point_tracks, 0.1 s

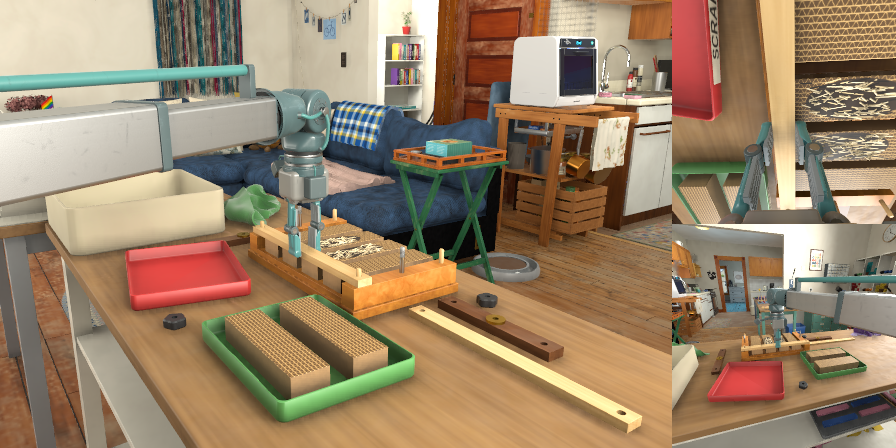R -54 37 1012, 0 96 27, 84 -15 53, 25. Camera 1179, 0 -96 -27
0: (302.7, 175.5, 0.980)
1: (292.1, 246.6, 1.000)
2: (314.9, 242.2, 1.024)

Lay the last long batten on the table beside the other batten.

0: (302.9, 162.0, 0.972)
1: (293.7, 233.7, 0.994)
2: (313.7, 230.1, 1.015)
